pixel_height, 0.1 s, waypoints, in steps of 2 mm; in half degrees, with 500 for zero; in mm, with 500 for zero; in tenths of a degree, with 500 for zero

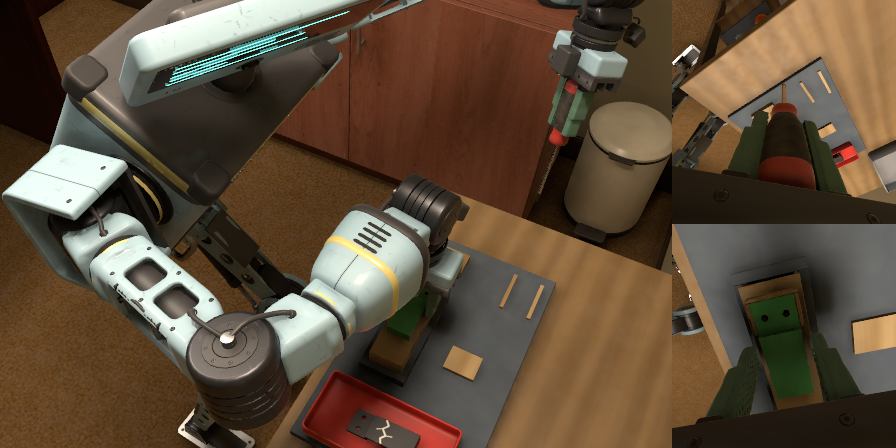R 110 895 592, 1 100 1, 88 -1 -47, 46. L 335 733 798, -17 94 -30, 28 -25 -93, 29. Base. Camera 1821, 0 77 64, 100 0 0

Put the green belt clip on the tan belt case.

R413295470 L563122544501500500471 B499500500
